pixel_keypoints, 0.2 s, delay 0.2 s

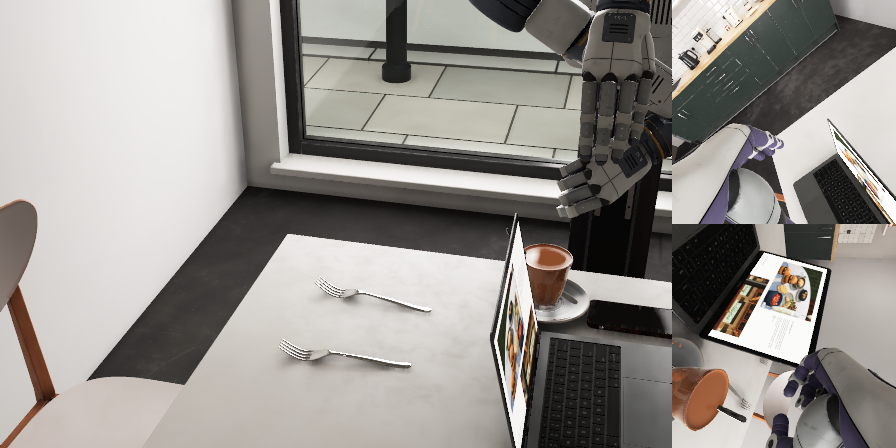R 331 -30 1359, -66 34 67, -52 44 -73, 10, tips 17 29 106, 18 65 108, 7 43 74, -9 40 66, -21 39 60. L 303 -109 1088, 3 87 49, 29 -48 83, 96, tips 15 12 123, 21 -106 124, 4 -106 125, -13 -107 122, -28 -104 102. Camera 843, -3 -87 -49

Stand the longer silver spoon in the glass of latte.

R800409491732448493724463491t500500500i499501500m500500500r500500500l500501499 L767212500
